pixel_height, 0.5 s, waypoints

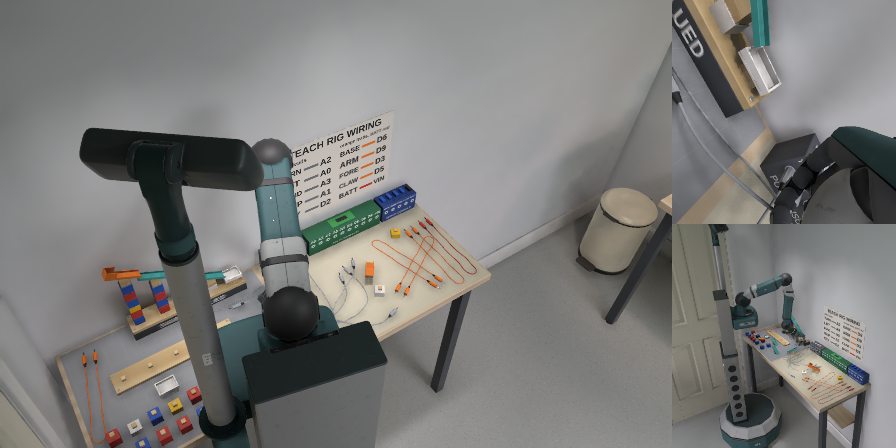R -147 1382 1117, 29 93 21, -58 0 81, 0, tips 17 39 107, 19 51 108, 7 45 63. Base. Camera 1449, 1 71 70, 100 -1 0

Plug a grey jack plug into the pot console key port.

R284282086500503500501t501509495i502492494m500499500
